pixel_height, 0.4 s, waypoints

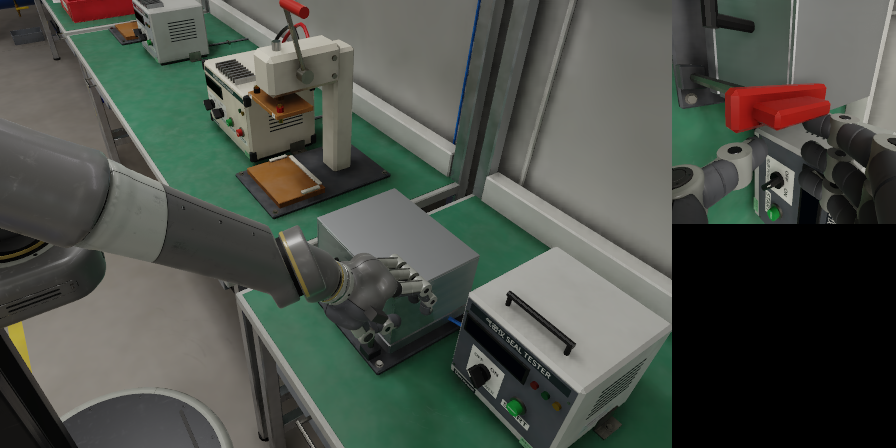R 113 632 565, 61 70 38, 59 -72 37, 30, tips 0 -27 175, 30 24 178, 0 26 178, -30 26 178. Camera 810, 0 63 78, 100 -1 0

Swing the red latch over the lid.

R395301177501499500501t500500500i500505501m500501500r500500500
